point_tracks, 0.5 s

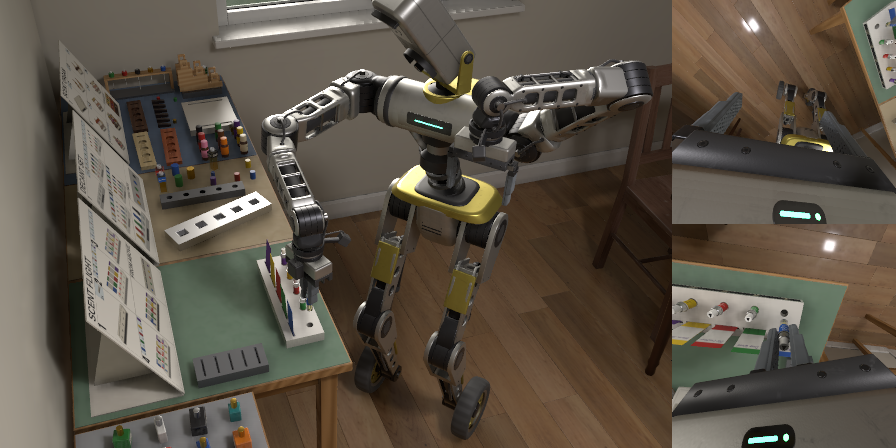R -60 160 1627, 0 80 60, 62 48 -63, 16. L 290 -70 1477, 0 80 60, -85 -32 42, 110. Base. Camera 2015, 0 -80 -60
0: (307.3, 252.8, 1.554)
1: (303.7, 290.0, 1.638)
2: (313.1, 298.5, 1.615)
10: (484.8, 137.0, 1.406)
11: (448.1, 179.1, 1.505)
12: (507.6, 198.2, 1.450)
base: (0.000, 0.000, 0.000)

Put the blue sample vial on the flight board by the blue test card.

0: (306.9, 265.0, 1.576)
1: (305.3, 303.3, 1.654)
2: (310.9, 307.9, 1.641)
10: (484.7, 136.9, 1.406)
11: (448.1, 179.0, 1.505)
12: (507.5, 198.2, 1.450)
